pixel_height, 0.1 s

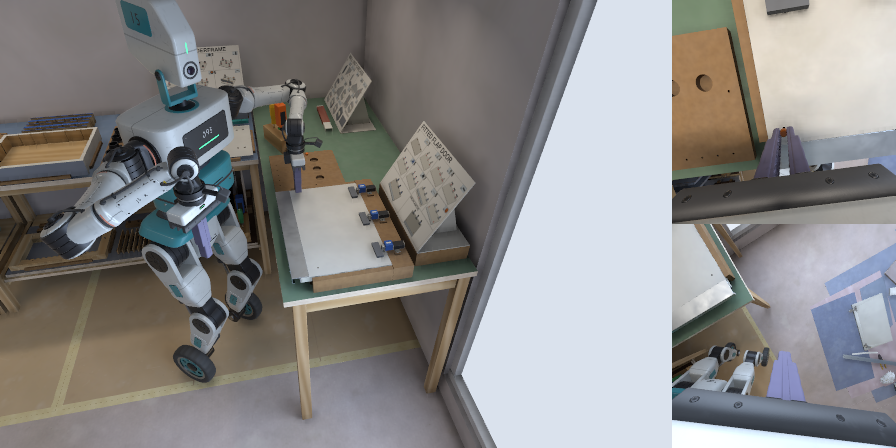R -324 749 786, 0 100 0, -42 0 -91, 0. L -141 956 1367, 0 100 0, 22 0 -98, 12. Base. Camera 1028, 1 64 77, 100 -1 0

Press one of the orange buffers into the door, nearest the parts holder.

L297189062500500500488 B500500500
